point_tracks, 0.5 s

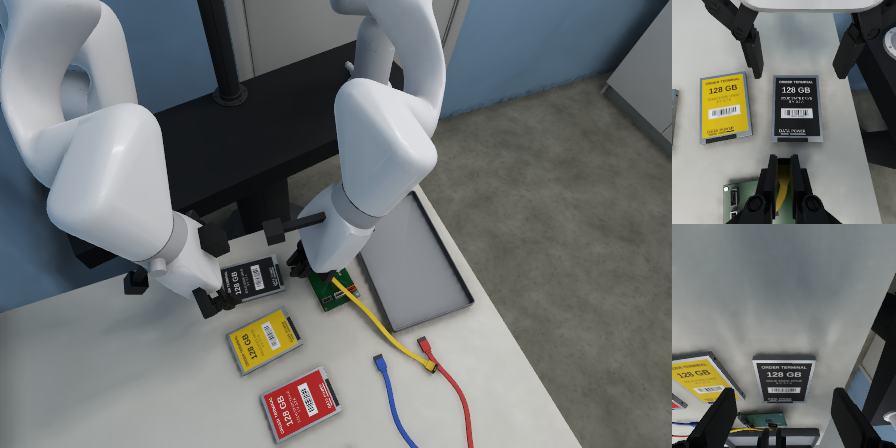R -176 79 631, 27 40 88, -31 -83 47, 88. L -53 60 644, -52 56 64, -32 -83 47, 13. Camera 645, 5 -51 -86
0: (175.0, 247.0, 0.526)
1: (229.0, 305.0, 0.606)
2: (216.4, 244.0, 0.657)
10: (342.2, 217.9, 0.568)
11: (299.2, 252.1, 0.652)
12: (304.9, 269.9, 0.637)

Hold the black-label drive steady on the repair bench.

0: (185.0, 254.3, 0.550)
1: (235.0, 306.7, 0.632)
2: (223.6, 252.2, 0.678)
10: (334.0, 228.1, 0.588)
11: (294.4, 263.2, 0.669)
12: (297.7, 273.9, 0.660)
